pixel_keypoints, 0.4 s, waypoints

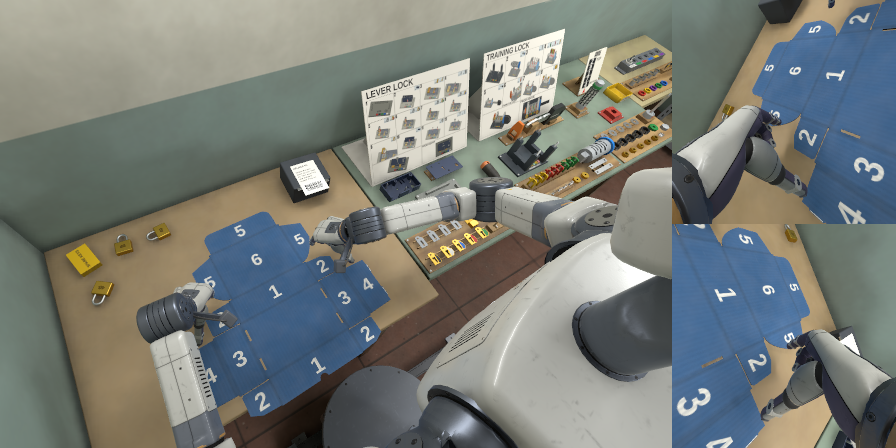R -13 72 984, 9 48 87, -88 -36 29, 72, tips 15 -12 123, 15 106 124, 6 44 74, -10 40 66, -21 39 60. L -303 214 854, -12 66 74, -1 75 -66, 72, tips 15 12 123, 15 -105 124, 6 -44 74, -10 -40 67, -21 -39 60. Base. Camera 934, 12 -52 -84

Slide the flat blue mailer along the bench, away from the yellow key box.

R488518526507558524480540522t500500500i500500500m500500500r500500500l500500500 L364604532t500500500i500500500m500500500r500500500l500501501 B500500500
